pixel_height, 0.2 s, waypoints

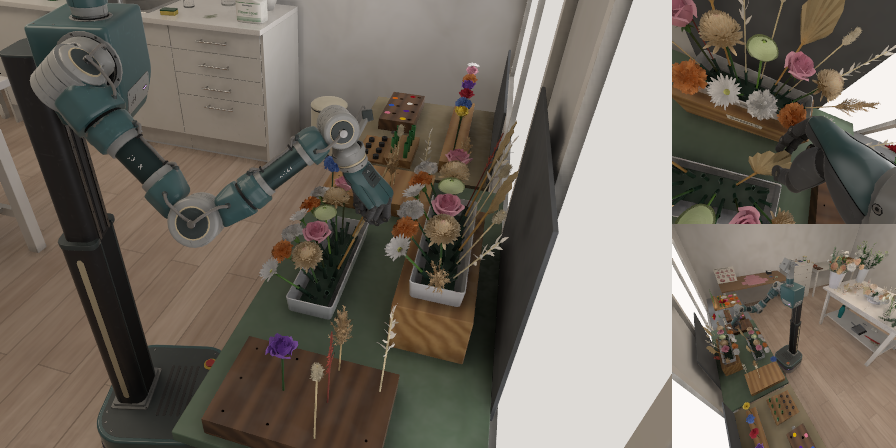R 82 624 904, -15 95 28, 86 26 -44, 18, tips 15 30 124, 24 64 125, 6 63 125, -10 40 65, -22 39 60. Base. Camera 893, 1 59 81, 100 -3 0

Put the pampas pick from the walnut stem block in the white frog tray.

R369204293500500500501t500499500i500500500m500500500r500500500l501500499 B500500500
